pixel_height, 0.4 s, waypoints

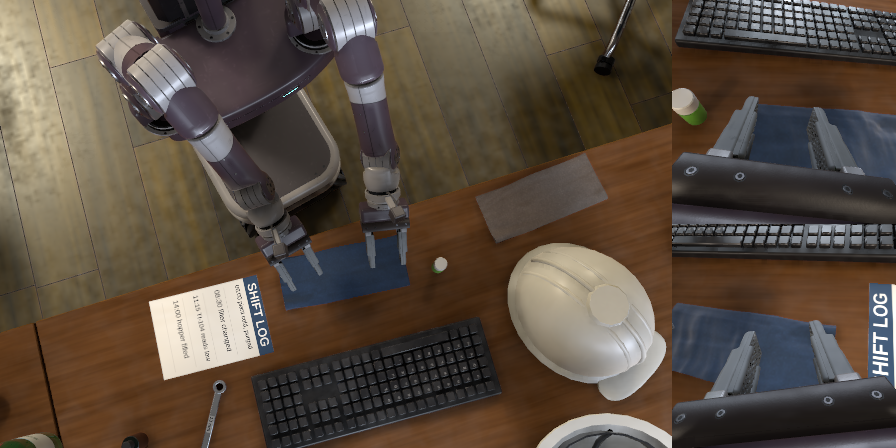R -74 1341 173, 39 67 -63, -85 0 -52, 52. L 98 1339 208, 9 57 -82, -99 0 -11, 52. Camera 1418, -1 98 21, 100 1 0

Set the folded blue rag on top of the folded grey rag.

R300279020500500499500 L383263022
